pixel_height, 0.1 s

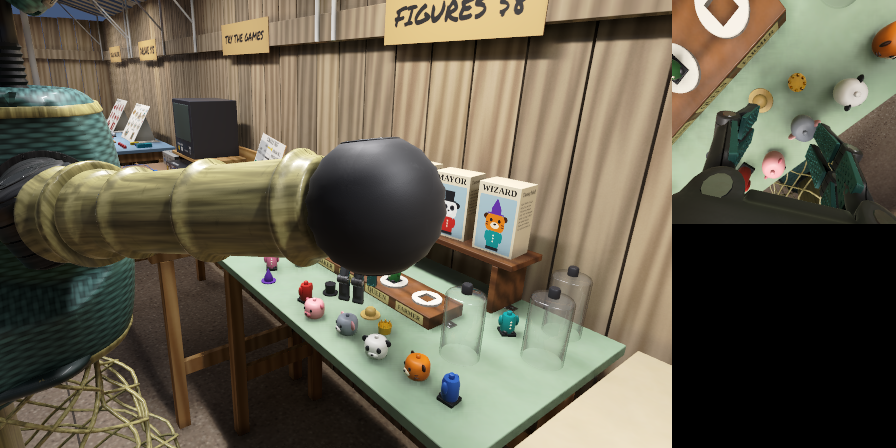R 55 415 830, 0 100 1, -40 1 -92, 72. Base. Camera 505, 1 32 95, 100 -2 0

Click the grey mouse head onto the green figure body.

R350297078499491501500 B500500500
